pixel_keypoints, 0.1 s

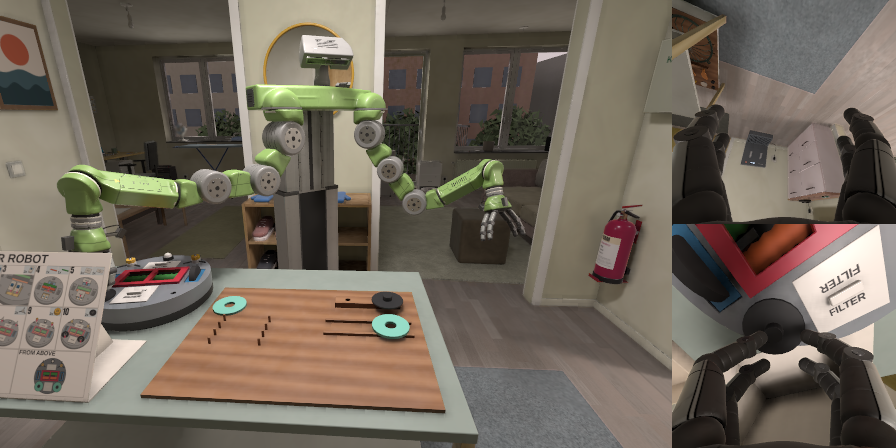R -611 155 821, -5 98 18, 91 12 -39, 36, tips 18 -26 147, 18 26 147, -18 25 147, -18 -25 146. L 626 41 1229, 14 98 -12, 96 -10 27, 126, tips 18 74 147, 18 -74 147, -18 -74 147, -18 74 147. Base. Camera 506, -1 -95 -31

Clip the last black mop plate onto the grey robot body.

R270511497268579495280584499t500500500i500500500m500501500r500500500 L658468500 B500500500
